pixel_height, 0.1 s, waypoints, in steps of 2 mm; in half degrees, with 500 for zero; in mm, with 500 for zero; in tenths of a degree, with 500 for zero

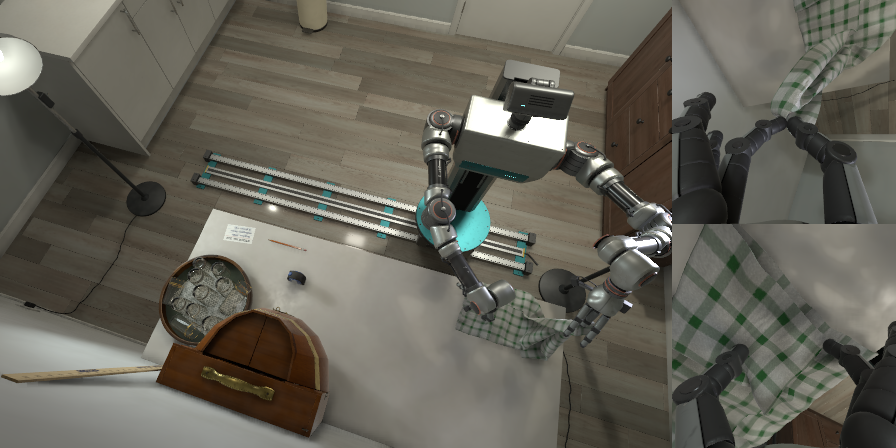R 510 1475 289, -1 100 2, -43 -2 90, 80, tips 0 -48 144, 23 102 130, 0 50 145, -23 102 130. L 693 1131 176, -13 91 -40, 66 38 65, 0, tips 0 12 146, 23 -78 145, 0 -4 148, -23 -78 145. Base. Camera 2272, -3 92 40, 100 3 0

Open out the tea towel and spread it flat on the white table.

R477306398500501500422t500535495i500494505m500451490r500493505 L583320571500500500500t500483492i500500500m500522488r500500499 B500500500
